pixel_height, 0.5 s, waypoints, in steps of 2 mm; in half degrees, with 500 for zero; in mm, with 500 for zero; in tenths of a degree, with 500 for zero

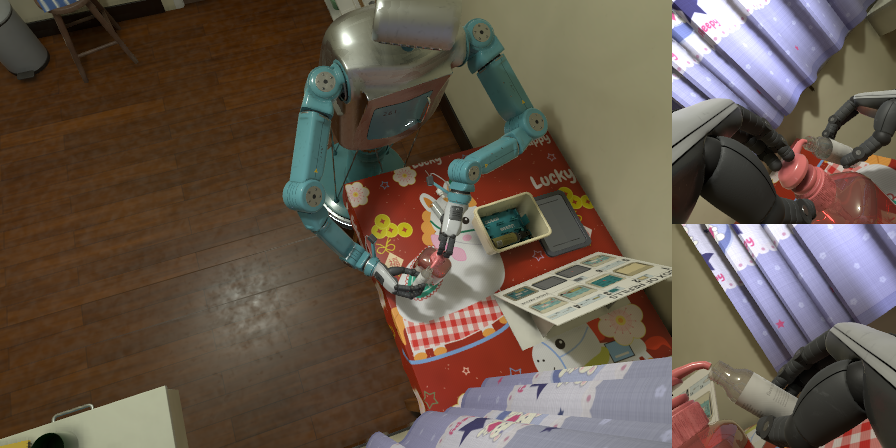R 287 1245 324, 100 5 1, 3 -32 -95, 25, tips 14 26 124, 21 65 126, 4 66 125. L 341 1165 412, -6 93 -36, 15 36 92, 41, tips 15 -19 124, 21 -75 125, 4 -75 124. Base. Camera 2061, 3 93 38, 100 -3 0

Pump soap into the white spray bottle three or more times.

R418281406500500500485t502519495i500486496m500495499 L440245441502500500499t500500500m500501501 B499500500
